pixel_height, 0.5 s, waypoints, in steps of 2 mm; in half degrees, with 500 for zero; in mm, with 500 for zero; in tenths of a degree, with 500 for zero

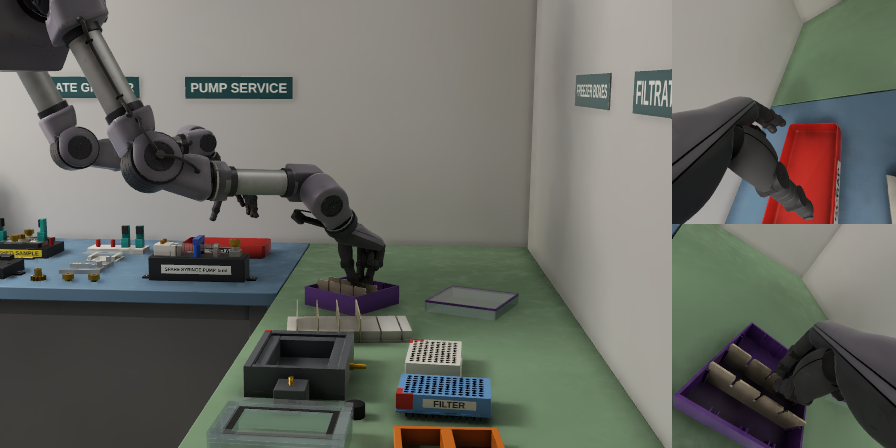R 46 393 1704, 5 100 7, 65 -9 76, 0, tips 15 40 124, 21 53 125, 5 52 125, -12 42 56, -28 39 51. L -263 333 2221, 0 100 0, -83 0 -56, 96, tips 15 12 123, 26 -105 124, 5 -106 125, -16 -106 122, -40 -102 103. Base. Camera 1290, 0 16 99, 100 0 0

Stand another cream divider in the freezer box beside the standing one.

R357278452500500500501t500499500i500501500m500501500r500499501l500500501 L233214478 B500500500
